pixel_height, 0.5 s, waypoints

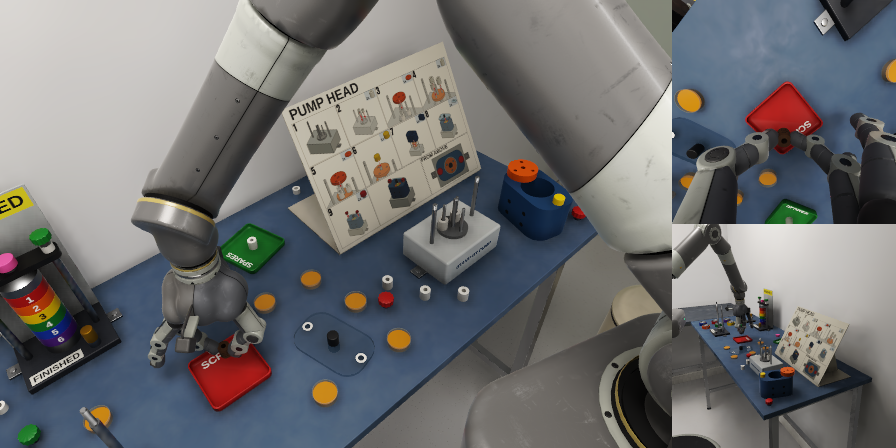R -217 628 422, -4 100 0, -99 -4 10, 12, tips 0 -19 174, 30 95 176, 0 17 177, -30 95 176. Base. Camera 703, -5 68 74, 100 7 0

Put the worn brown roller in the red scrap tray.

R222354053500504501488t500523489i500500500m500464481r500500500 B500500500
